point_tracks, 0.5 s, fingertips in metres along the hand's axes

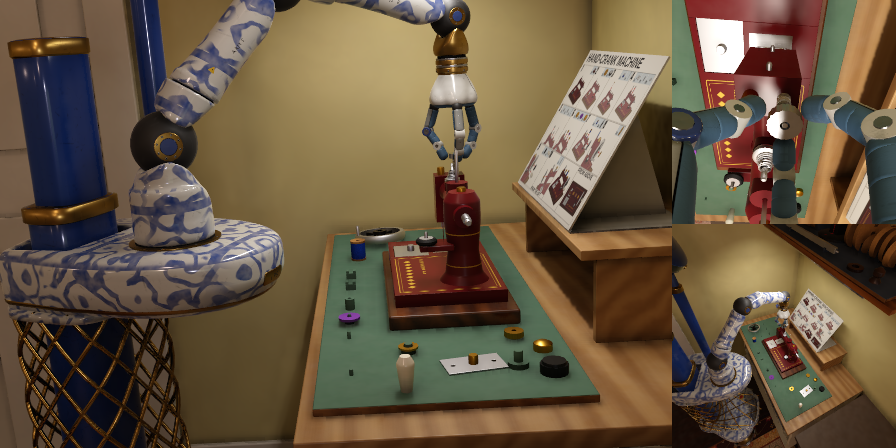R 227 -136 1528, 7 97 22, 88 4 -47, 30, tips 0 -23 146, 20 11 146, -20 11 146. Base. Camera 482, -7 -97 -23
0: (451.8, 88.1, 1.502)
1: (442.0, 151.7, 1.540)
2: (466.8, 151.7, 1.517)
3 thumb: (0.000, -0.023, 0.146)
4 index: (0.020, 0.011, 0.146)
5 middle: (-0.020, 0.011, 0.146)
base: (0.000, 0.000, 0.000)

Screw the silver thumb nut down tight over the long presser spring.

0: (452.2, 88.5, 1.501)
1: (445.0, 153.8, 1.515)
2: (464.4, 150.1, 1.542)
4 index: (0.019, 0.011, 0.146)
5 middle: (-0.020, 0.012, 0.146)
